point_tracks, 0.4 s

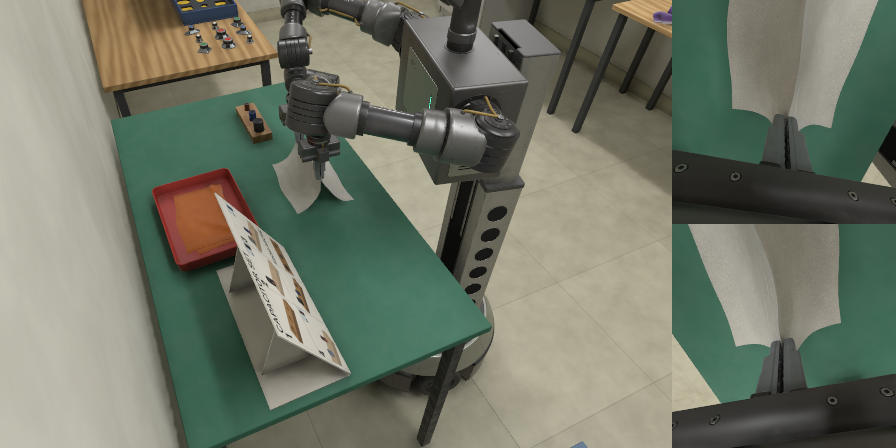R -115 -272 1579, -1 71 71, -94 24 -25, 3. L -49 -145 1453, -1 70 71, 94 -23 25, 2. Base. Camera 1032, 0 -70 -71
0: (297.0, 104.6, 1.494)
1: (302.2, 137.0, 1.582)
2: (295.3, 138.3, 1.576)
10: (317.7, 139.7, 1.367)
11: (322.0, 172.6, 1.455)
12: (314.8, 174.2, 1.450)
base: (0.000, 0.000, 0.000)

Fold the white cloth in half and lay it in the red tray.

0: (283.7, 89.3, 1.437)
1: (288.8, 124.0, 1.525)
2: (280.9, 125.3, 1.517)
10: (305.5, 123.8, 1.312)
11: (308.7, 159.7, 1.398)
12: (302.0, 161.0, 1.393)
